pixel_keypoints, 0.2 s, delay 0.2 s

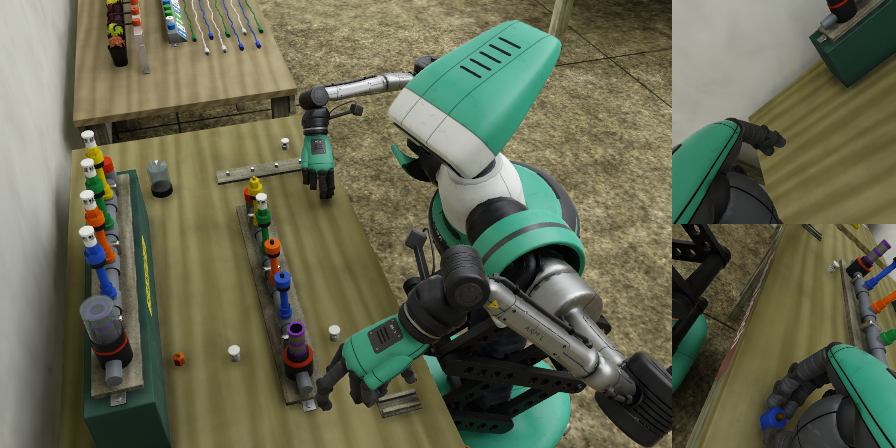R -25 -81 1566, 1 77 64, 10 64 -77, 13, tips 15 30 125, 24 58 126, 6 57 126, -10 40 66, -22 39 59. L 43 215 853, 1 75 67, 96 -18 19, 96, tips 15 12 123, 24 -105 124, 6 -106 125, -10 -40 66, -21 -39 59. Base. Camera 1001, -1 -75 -67

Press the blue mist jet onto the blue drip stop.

R487387500488445496489452503t502518495i498491498m500495497r500500495l501500497 L534654500t500500500i499500500m500500500r500500500l500500500 B500500500
